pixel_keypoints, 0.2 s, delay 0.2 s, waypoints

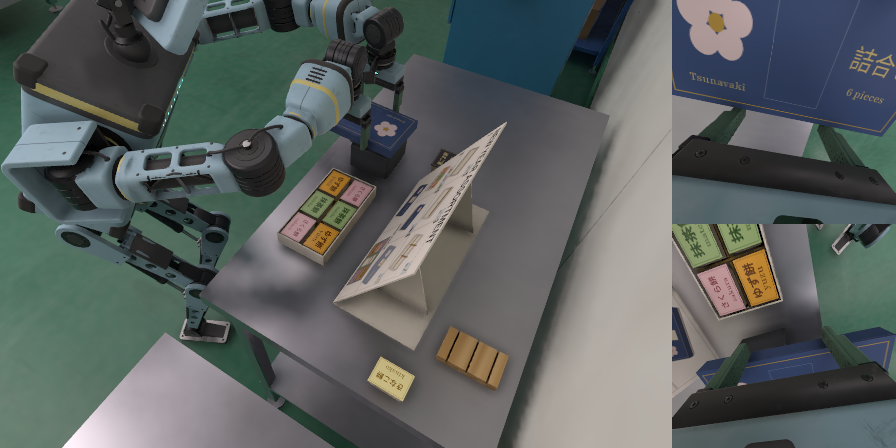R 22 -219 1053, 1 60 80, -82 -46 35, 100. L 111 -322 1127, 2 58 81, -82 -46 34, 100. Base. Camera 1677, 0 -60 -80

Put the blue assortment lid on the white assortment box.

R509305500528380500490352501 L542260497521309496557332498 B493495500
